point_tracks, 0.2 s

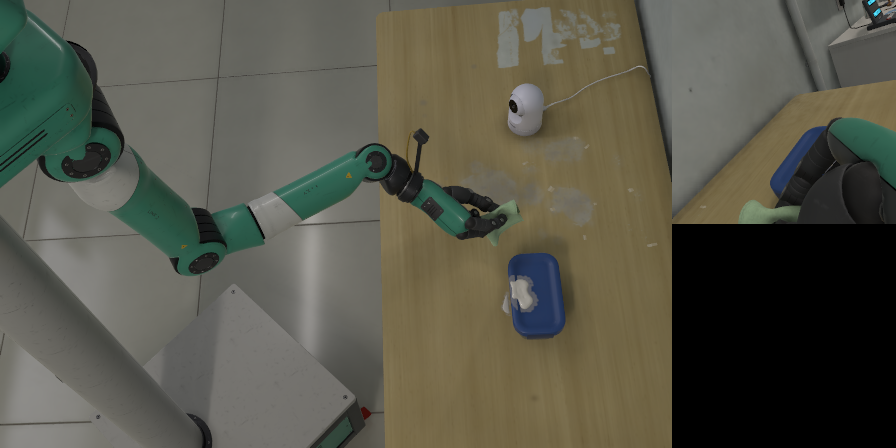R 312 -20 1752, 85 3 53, 29 82 -50, 0, tips 24 50 151, 26 72 154, 9 56 78. Camera 2396, -13 -48 -87
0: (446.5, 210.7, 1.688)
1: (492.3, 208.8, 1.757)
2: (496.1, 217.0, 1.747)
3: (0.024, 0.050, 0.151)
4: (0.026, 0.072, 0.154)
5: (0.009, 0.056, 0.078)

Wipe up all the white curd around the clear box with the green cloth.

0: (441.9, 235.6, 1.656)
1: (487.6, 229.7, 1.726)
2: (492.1, 238.1, 1.716)
3: (0.024, 0.071, 0.143)
4: (0.029, 0.050, 0.144)
5: (0.009, 0.056, 0.079)
